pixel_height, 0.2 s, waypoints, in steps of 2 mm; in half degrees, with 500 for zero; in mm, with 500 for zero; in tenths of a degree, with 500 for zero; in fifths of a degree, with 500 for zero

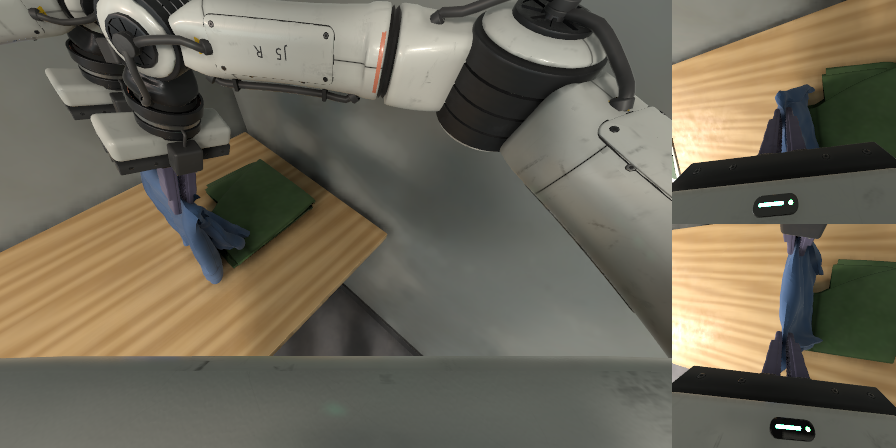R -269 299 252, -43 90 -1, 65 31 69, 8. L -390 300 364, -37 93 -2, 66 28 70, 8. Base. Head 0 55. Camera 1324, 0 82 57, 100 0 0

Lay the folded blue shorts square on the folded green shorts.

R184205508500500500499 L146164507500500500496 B500500500 E500499
